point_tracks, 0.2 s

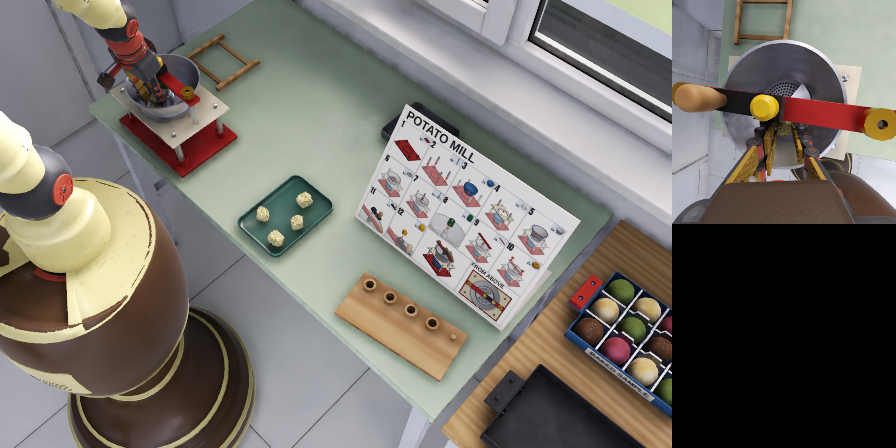R -420 -299 1465, -1 32 95, 82 54 -18, 24. Base. Camera 1254, 0 -53 -85
0: (138.0, 65.0, 1.352)
1: (145.6, 88.9, 1.469)
2: (160.4, 98.6, 1.461)
base: (0.000, 0.000, 0.000)

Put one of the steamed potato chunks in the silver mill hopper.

0: (139.7, 68.7, 1.364)
1: (147.4, 92.0, 1.481)
2: (161.6, 101.3, 1.474)
